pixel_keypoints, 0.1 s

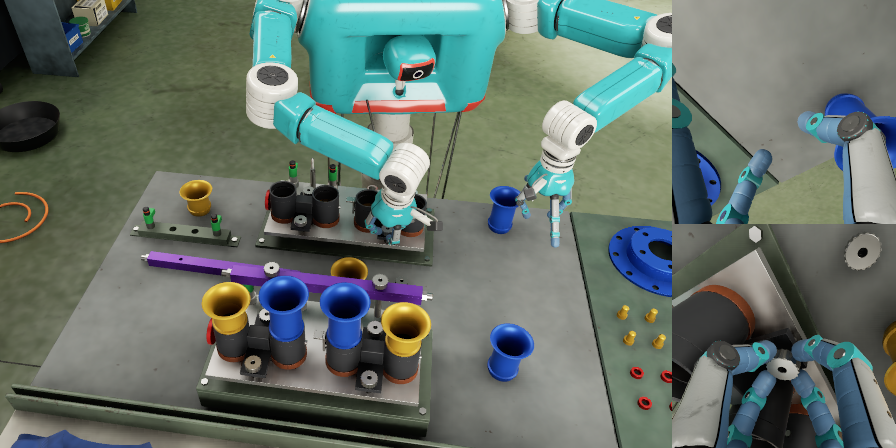R 105 10 1193, -6 48 87, -98 13 -13, 22, tips 0 -17 123, 18 0 123, 0 18 123, -19 0 123. L 413 -22 1194, 0 72 70, -100 2 -3, 34, tips 0 24 123, 96 0 109, 0 -23 123, -96 0 109. Base. Camera 916, 0 -72 -69

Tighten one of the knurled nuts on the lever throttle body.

R553460499556506497544505503t500523485i469500478m500469478r532500477 L716413500686483500715482500t500500500i500500500m500500500r501500501 B500500500
